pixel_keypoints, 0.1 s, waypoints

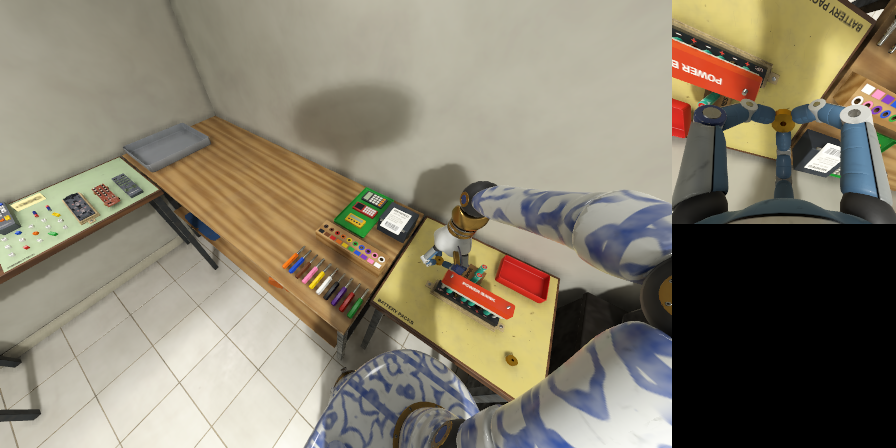R 296 109 651, 0 63 77, -73 -53 43, 20, tips 0 -19 132, 16 8 132, -15 8 132. Base. Camera 1505, 0 -63 -77

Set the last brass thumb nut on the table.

R607518525594558524590547521t500506497i491495495m508496495 B500501500
